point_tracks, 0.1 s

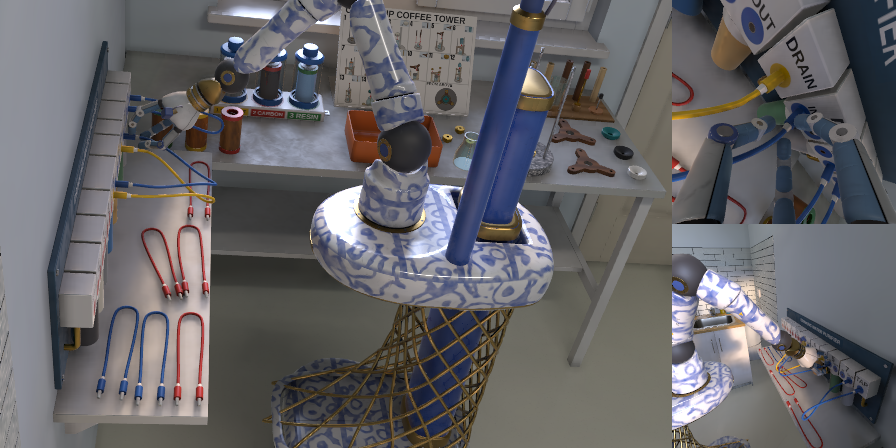R -431 -194 1953, -83 49 27, -36 -84 40, 25, tips 0 -20 147, 19 11 148, -17 10 146. Base. Camera 1253, 14 -79 -59
0: (183.0, 107.2, 1.920)
1: (143.3, 143.7, 1.944)
2: (137.7, 127.4, 1.962)
3: (0.000, -0.020, 0.147)
4: (0.019, 0.011, 0.148)
5: (-0.017, 0.010, 0.146)
base: (0.000, 0.000, 0.000)

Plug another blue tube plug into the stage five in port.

0: (183.2, 107.1, 1.920)
1: (143.5, 143.2, 1.944)
2: (138.4, 128.4, 1.961)
3: (0.000, -0.019, 0.148)
4: (0.014, 0.008, 0.147)
